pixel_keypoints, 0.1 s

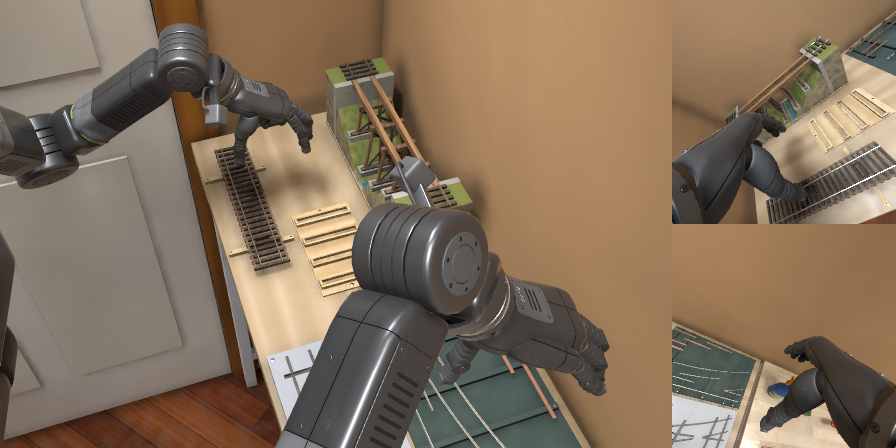R 159 125 686, 1 65 76, 99 -12 10, 96, tips 15 -12 123, 21 106 124, 4 106 125, -13 107 122, -28 104 102. L -100 -115 1203, 2 65 76, -95 25 -19, 89, tips 15 5 124, 24 -99 126, 7 -99 126, -10 -40 66, -22 -39 59. Base. Camera 964, -1 -65 -76

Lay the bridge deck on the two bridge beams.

R701588500t500500500 L408321512381420510450395511t500500500i500500500m500500500r500500500l501500500 B500500500
